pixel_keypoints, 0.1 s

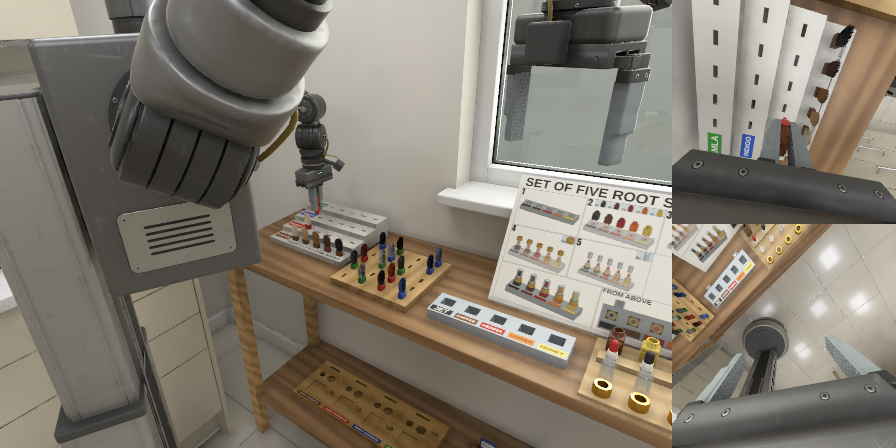R 232 -89 438, 6 91 41, 38 36 -85, 110. L -58 -55 1260, 6 91 41, -65 35 -68, 11. Base. Camera 584, -6 -91 -41

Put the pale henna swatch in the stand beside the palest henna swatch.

L477422504478480507482477501 B500500500
